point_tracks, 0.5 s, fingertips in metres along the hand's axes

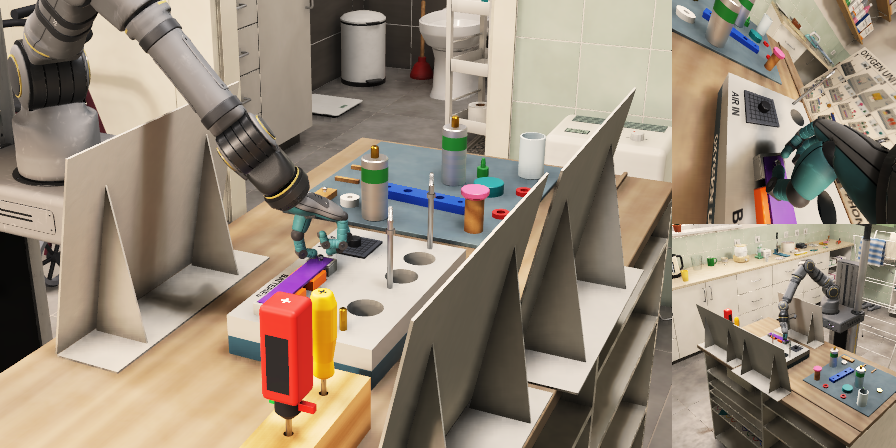R -18 49 1441, 1 92 39, 95 -13 27, 6, tips 14 25 90, 15 50 92, 5 36 59. Base. Camera 689, -1 -92 -39
0: (321.0, 178.2, 1.393)
1: (313.6, 258.9, 1.437)
2: (331.0, 256.4, 1.444)
3 thumb: (0.014, 0.025, 0.090)
4 index: (0.015, 0.050, 0.092)
5 middle: (0.005, 0.036, 0.059)
base: (0.000, 0.000, 0.000)

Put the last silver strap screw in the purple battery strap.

0: (323.6, 137.9, 1.394)
1: (315.8, 219.8, 1.438)
2: (334.0, 217.5, 1.445)
3 thumb: (0.015, 0.025, 0.090)
4 index: (0.014, 0.053, 0.091)
5 middle: (0.005, 0.036, 0.062)
